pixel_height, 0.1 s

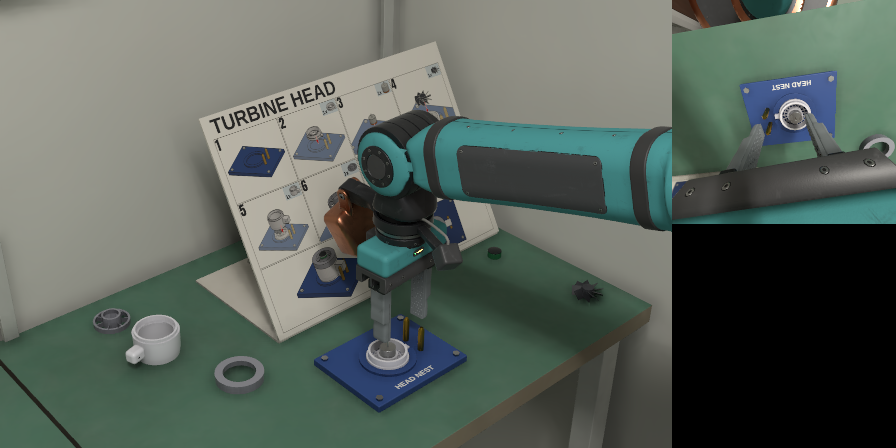R 75 722 1009, 1 100 0, -70 0 -72, 58. Camera 787, 0 50 86, 100 1 0

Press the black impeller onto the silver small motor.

R441300072500500500513
